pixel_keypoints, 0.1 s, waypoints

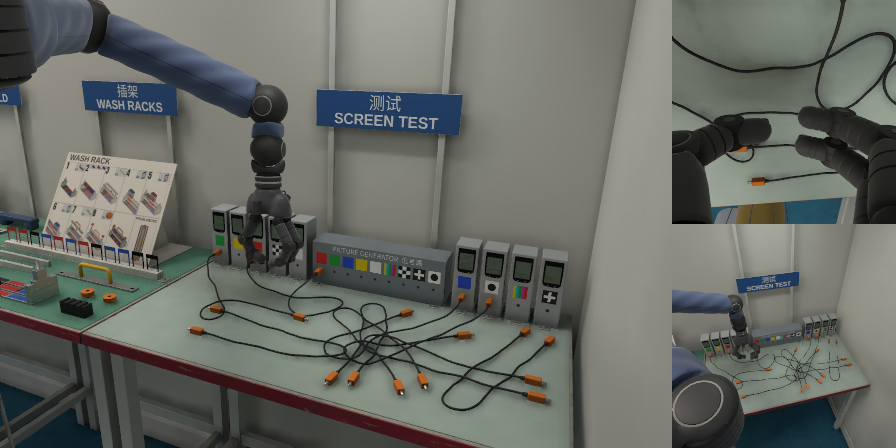R -156 92 1193, -2 98 19, 87 11 -48, 23, tips 0 -23 159, 15 22 160, -15 22 160. Base. Camera 543, 2 -95 -30

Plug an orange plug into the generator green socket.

R433485494425560492444562495t500500500i500500500m500501500 B500500500
